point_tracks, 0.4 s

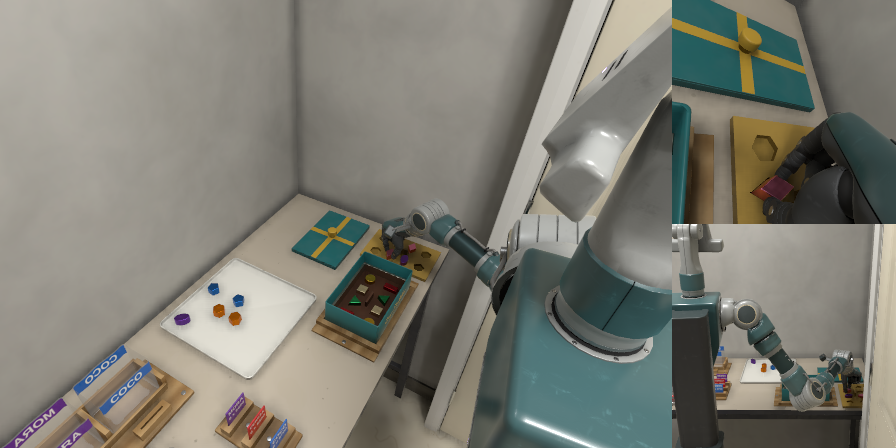R 155 78 1193, -4 78 63, -48 -57 67, 7, tips 15 31 124, 15 62 126, 7 44 66, -10 42 58, -22 41 53. Base. Camera 1628, 4 -78 -63
0: (395.1, 217.2, 1.117)
1: (392.4, 253.3, 1.184)
2: (387.0, 247.5, 1.202)
3: (0.015, 0.031, 0.124)
4: (0.015, 0.062, 0.126)
5: (0.007, 0.044, 0.066)
6: (-0.010, 0.042, 0.058)
7: (-0.022, 0.041, 0.053)
base: (0.000, 0.000, 0.000)

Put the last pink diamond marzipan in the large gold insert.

0: (394.7, 216.7, 1.117)
1: (392.6, 253.5, 1.181)
2: (386.1, 246.5, 1.203)
3: (0.015, 0.027, 0.125)
4: (0.015, 0.067, 0.126)
6: (-0.010, 0.042, 0.057)
7: (-0.021, 0.041, 0.053)
